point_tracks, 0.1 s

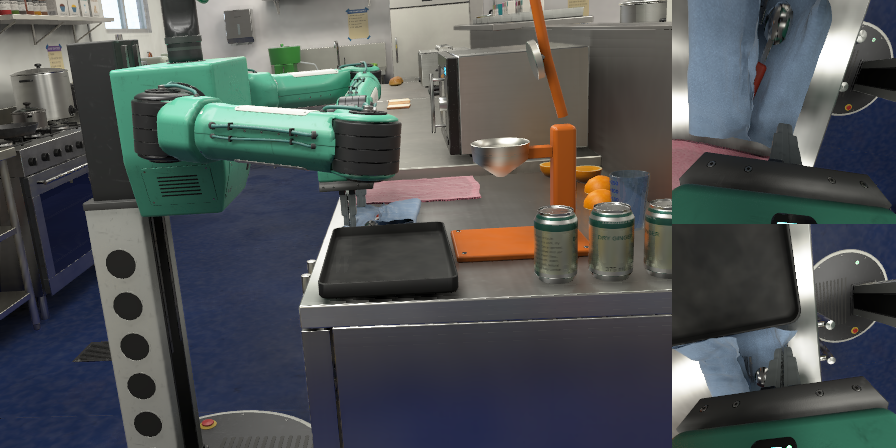R 30 -5 1468, 9 96 27, -99 6 11, 2. L 60 -53 1628, 9 96 25, -99 6 12, 0. Base. Camera 408, -8 -96 -26
0: (344.4, 164.8, 1.435)
1: (354.3, 220.4, 1.466)
2: (344.2, 221.1, 1.469)
10: (356.6, 149.4, 1.598)
11: (356.3, 200.6, 1.630)
12: (364.9, 200.1, 1.627)
base: (0.000, 0.000, 0.000)

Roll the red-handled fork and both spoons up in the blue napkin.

0: (344.3, 164.8, 1.435)
1: (354.0, 220.5, 1.467)
2: (344.3, 221.1, 1.469)
10: (356.6, 149.3, 1.598)
11: (350.8, 200.9, 1.631)
12: (370.4, 199.7, 1.626)
